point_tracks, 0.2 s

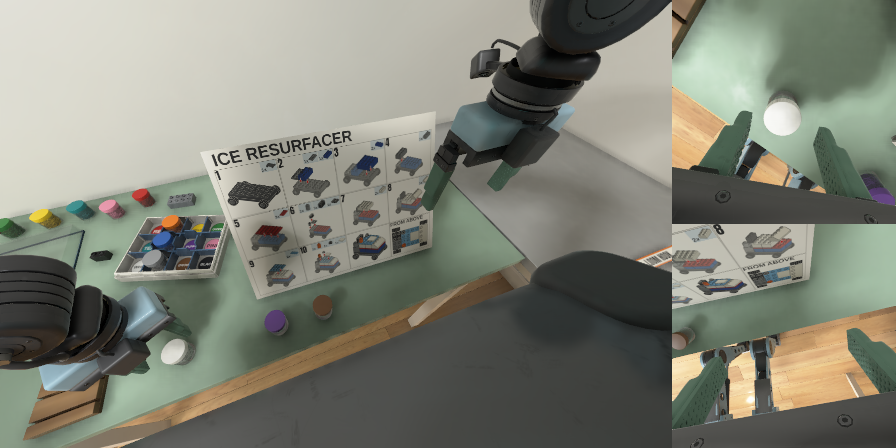R 189 -49 328, 0 60 80, 95 -26 20, 110. L -277 196 357, -1 60 80, 67 -59 44, 58. Base. Camera 477, 0 -60 -80
0: (517.1, 106.2, 0.232)
1: (425.4, 200.2, 0.316)
2: (499.3, 179.6, 0.341)
10: (97.6, 330.4, 0.261)
11: (184.9, 326.8, 0.374)
12: (135.2, 367.6, 0.340)
base: (0.000, 0.000, 0.000)

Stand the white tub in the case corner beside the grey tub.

0: (517.0, 106.2, 0.232)
1: (425.3, 200.2, 0.316)
2: (499.3, 179.6, 0.341)
10: (97.5, 331.4, 0.261)
11: (184.8, 327.9, 0.374)
12: (135.0, 368.8, 0.340)
